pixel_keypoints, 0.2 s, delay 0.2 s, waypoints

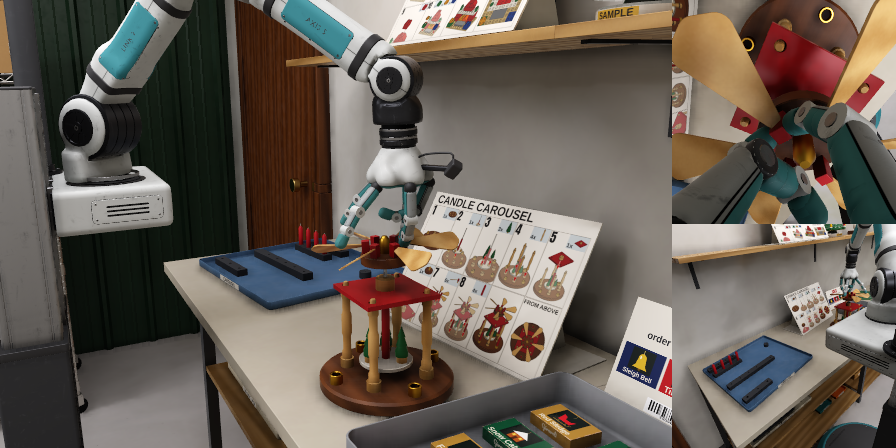R 108 21 1012, 6 97 24, -100 4 8, 158, tips 0 28 98, 11 -3 146, 69 94 130, -69 95 129, -13 -3 147. Base. Camera 506, -2 -98 -22

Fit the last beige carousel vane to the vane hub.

R561414500619520498511526502t500500501i494501498m500500500r501499501l506501497 B500500500
